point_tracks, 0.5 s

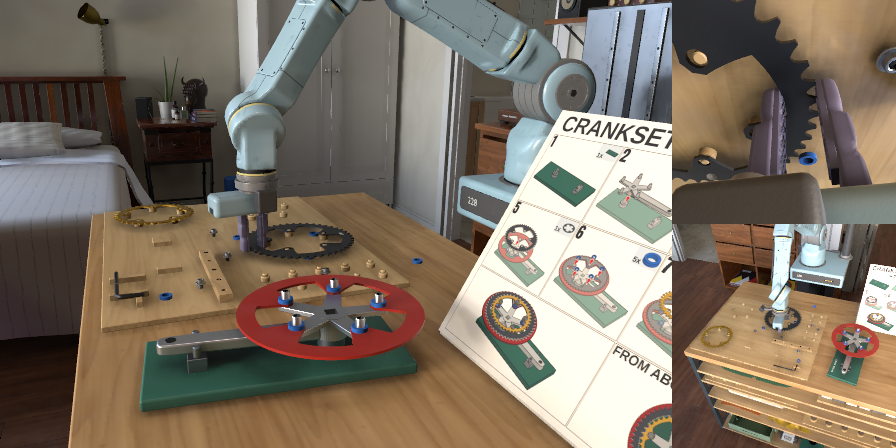R -128 29 938, -1 96 28, -86 13 -49, 19. Base. Camera 1156, 1 -96 -29
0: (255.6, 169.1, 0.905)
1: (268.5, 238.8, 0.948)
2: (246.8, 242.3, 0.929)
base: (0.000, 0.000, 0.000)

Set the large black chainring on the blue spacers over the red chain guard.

0: (255.0, 155.8, 0.899)
1: (262.9, 227.4, 0.937)
2: (251.6, 229.1, 0.927)
